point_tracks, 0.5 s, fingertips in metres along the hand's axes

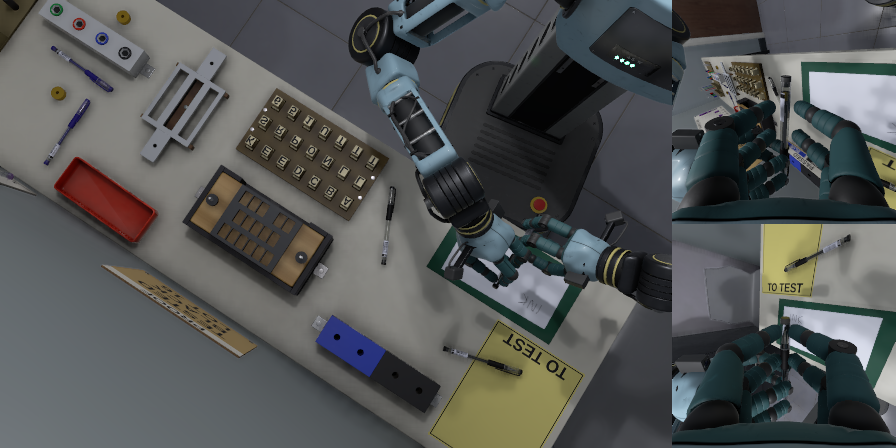R 274 74 1014, 50 56 66, -67 -24 71, 4, tips 19 -9 130, 19 12 131, -19 11 131, -19 -10 131. L 318 26 1033, -66 -26 71, 49 56 66, 18, tips 19 18 131, 19 -16 131, -19 -17 131, -19 17 131. Base. Camera 1186, -1 -11 -99
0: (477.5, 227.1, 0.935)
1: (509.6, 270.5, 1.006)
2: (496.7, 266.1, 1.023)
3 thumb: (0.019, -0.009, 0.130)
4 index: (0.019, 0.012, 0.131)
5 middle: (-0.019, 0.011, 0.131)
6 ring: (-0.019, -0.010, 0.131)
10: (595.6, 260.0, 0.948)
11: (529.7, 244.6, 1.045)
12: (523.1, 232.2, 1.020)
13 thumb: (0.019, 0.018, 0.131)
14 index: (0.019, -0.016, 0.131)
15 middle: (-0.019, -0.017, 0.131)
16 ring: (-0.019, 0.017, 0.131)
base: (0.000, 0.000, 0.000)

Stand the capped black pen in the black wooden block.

0: (475.2, 229.1, 0.935)
1: (506.3, 272.4, 1.006)
2: (495.7, 269.0, 1.020)
3 thumb: (0.019, 0.003, 0.125)
4 index: (0.019, -0.008, 0.121)
5 middle: (-0.019, -0.008, 0.121)
6 ring: (-0.019, 0.008, 0.121)
10: (609.0, 264.4, 0.933)
11: (541.1, 248.9, 1.031)
12: (534.1, 235.2, 1.004)
13 thumb: (0.019, 0.019, 0.131)
14 index: (0.019, -0.018, 0.131)
15 middle: (-0.019, -0.019, 0.131)
16 ring: (-0.019, 0.019, 0.131)
